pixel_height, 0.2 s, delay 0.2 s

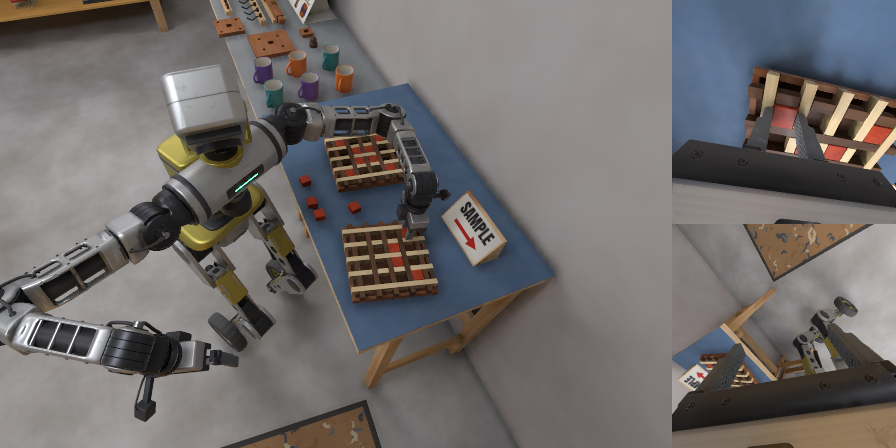R -232 801 200, 30 94 14, -95 31 -2, 110. L 239 933 615, 0 100 0, 12 0 -99, 30. Base. Camera 983, 3 83 56, 100 -3 0

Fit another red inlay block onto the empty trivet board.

R234361173529518479500 L407229050500500500470 B500500500
